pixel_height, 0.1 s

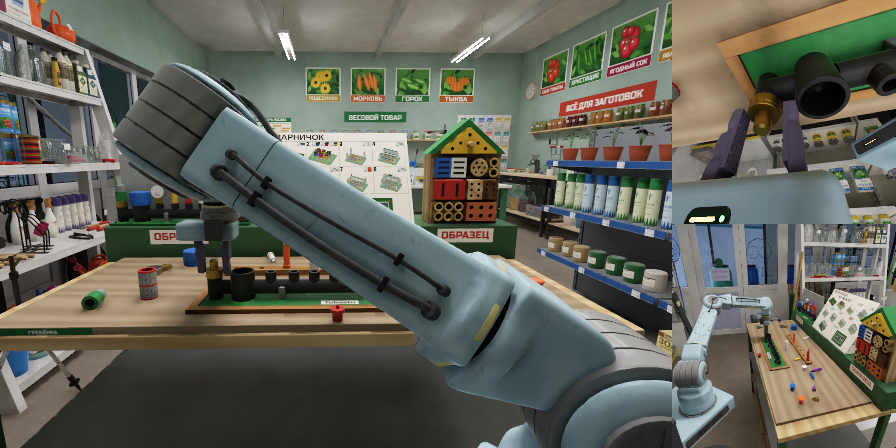R -213 201 650, 0 100 0, 100 0 -2, 36. Base. Camera 288, 0 18 98, 100 0 0

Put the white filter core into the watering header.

R224251113500493500500 B500500500
